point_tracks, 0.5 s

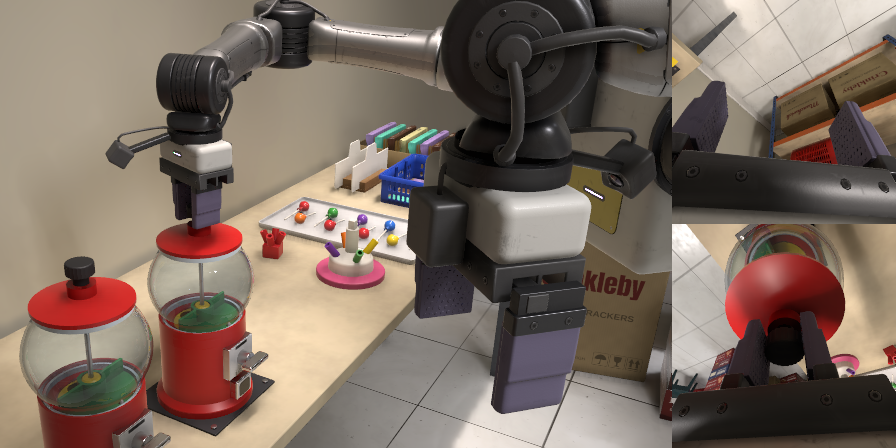R -186 -15 978, -4 93 37, -69 -30 66, 30. L 87 67 435, -4 93 38, 30 37 -88, 94. Base. Camera 649, 4 -93 -38
0: (193.8, 124.2, 0.934)
1: (207.1, 217.2, 0.962)
2: (185.9, 206.5, 0.995)
10: (506.3, 141.0, 0.390)
11: (532.5, 390.3, 0.385)
12: (440.4, 292.5, 0.486)
base: (0.000, 0.000, 0.000)

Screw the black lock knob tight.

0: (194.6, 123.9, 0.936)
1: (182.4, 218.9, 0.953)
2: (211.8, 203.9, 1.008)
10: (507.2, 141.6, 0.391)
11: (533.5, 390.5, 0.386)
12: (441.3, 292.8, 0.486)
